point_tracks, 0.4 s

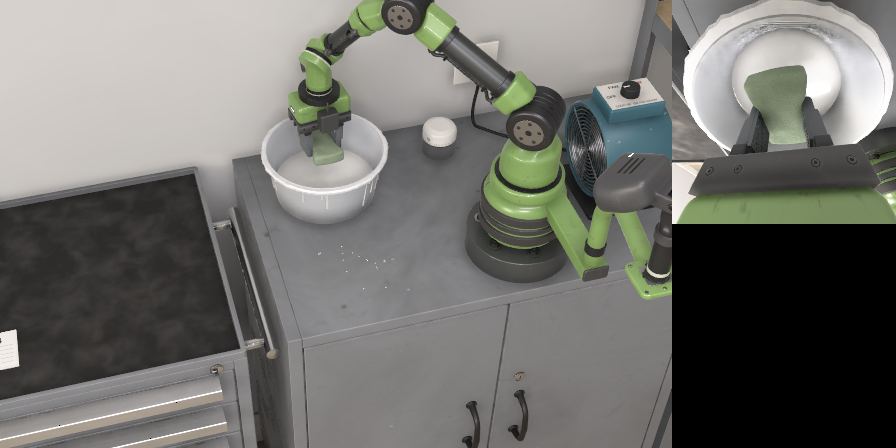R -27 -143 1901, 1 71 70, 92 -28 27, 41. Camera 1347, -1 -71 -71
0: (318.0, 85.0, 1.817)
1: (303.1, 145.0, 1.893)
2: (335.6, 135.7, 1.909)

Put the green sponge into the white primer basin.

0: (319.3, 113.8, 1.864)
1: (305.0, 170.8, 1.941)
2: (336.1, 161.7, 1.957)
